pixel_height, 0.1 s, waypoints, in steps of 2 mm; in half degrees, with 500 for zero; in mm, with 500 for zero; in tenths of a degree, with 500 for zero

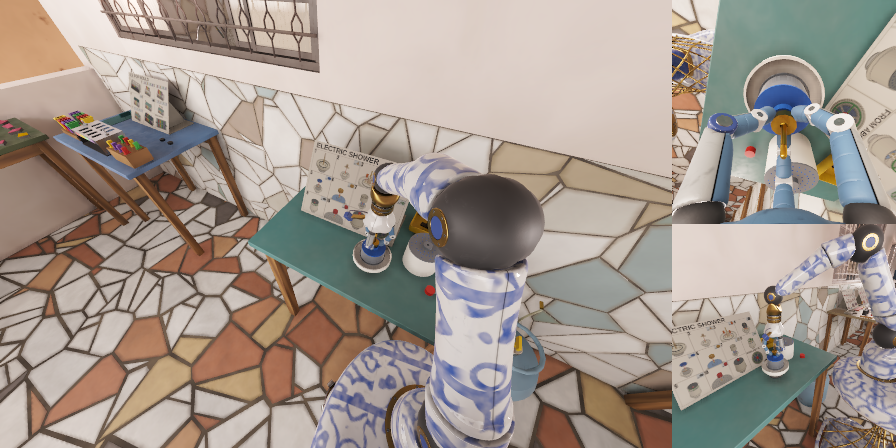R 124 579 435, 0 100 0, 55 1 84, 22, tips 0 -19 146, 17 8 146, -17 10 146. Base. Camera 1527, 0 75 66, 100 0 0

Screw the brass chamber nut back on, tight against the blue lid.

R374241474500574500485t500514494i479493488m519489489 B500500500
